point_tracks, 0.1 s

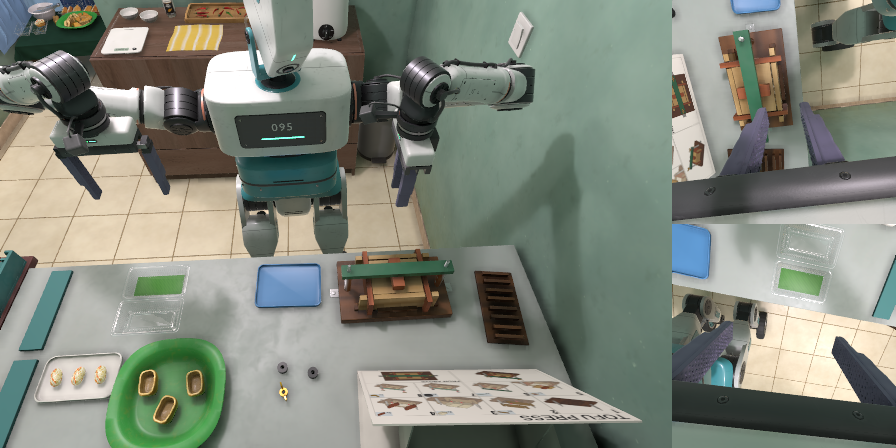R -428 -72 791, -2 59 80, -99 8 -8, 128. L 135 -68 801, -2 59 80, -9 -80 59, 41. Base. Camera 1712, 2 -59 -80
0: (102.5, 144.7, 0.695)
1: (166.3, 186.0, 0.797)
2: (92.7, 191.0, 0.785)
10: (408.8, 148.1, 0.704)
11: (396.2, 180.3, 0.819)
12: (401.7, 202.1, 0.783)
base: (0.000, 0.000, 0.000)

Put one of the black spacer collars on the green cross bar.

0: (102.8, 144.6, 0.694)
1: (166.6, 186.0, 0.797)
2: (93.0, 191.0, 0.785)
10: (409.0, 148.2, 0.704)
11: (396.4, 180.4, 0.819)
12: (401.9, 202.2, 0.783)
base: (0.001, 0.000, 0.056)
